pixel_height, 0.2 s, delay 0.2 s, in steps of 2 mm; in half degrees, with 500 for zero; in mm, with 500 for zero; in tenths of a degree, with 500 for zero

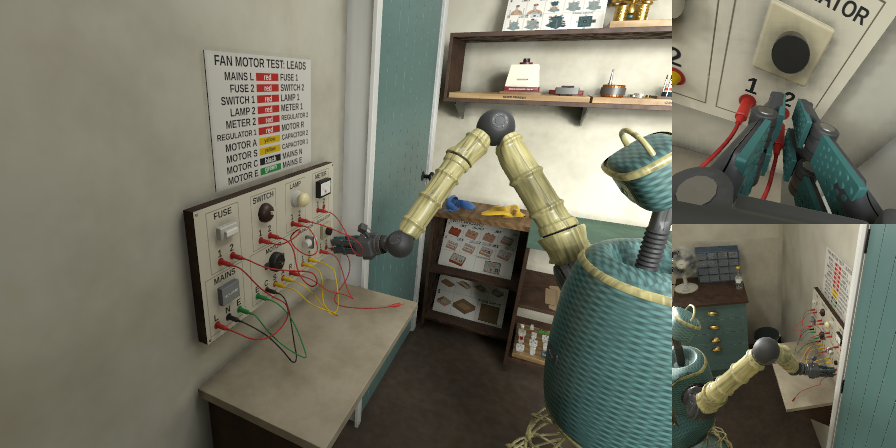R 18 540 1264, -83 24 50, 49 -11 87, 11. Base. Camera 1500, 1 34 94, 100 -2 0

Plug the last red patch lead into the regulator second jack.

R334243481500500500490 B500500500
